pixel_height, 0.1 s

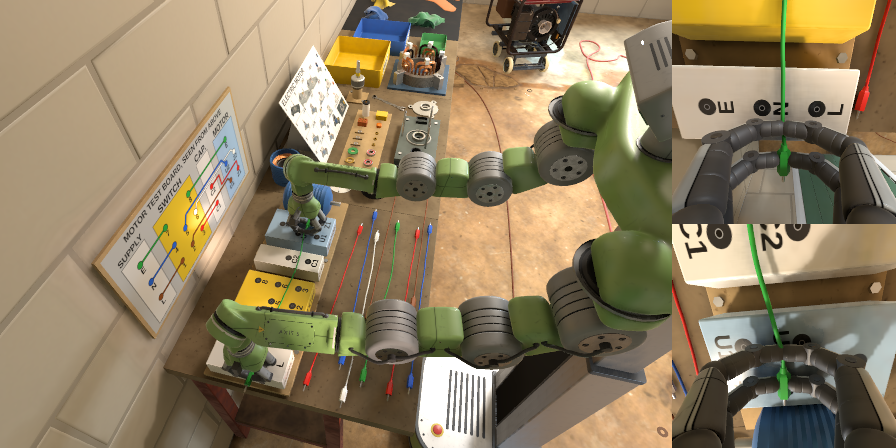R -105 982 813, 0 100 0, -96 0 30, 0, tips 19 -5 129, 18 4 129, -18 11 128, -18 -12 128. L -211 971 364, 0 100 0, 97 0 -24, 0, tips 19 4 129, 18 -6 131, -18 -12 129, -18 12 129. Base. Camera 1042, -1 76 65, 100 1 0

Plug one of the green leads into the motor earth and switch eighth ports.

R305226071498502504500t500521482i500469470m500467472r500533473 L251366090504497500500t500478480i500534465m500534470r500467470 B500500500
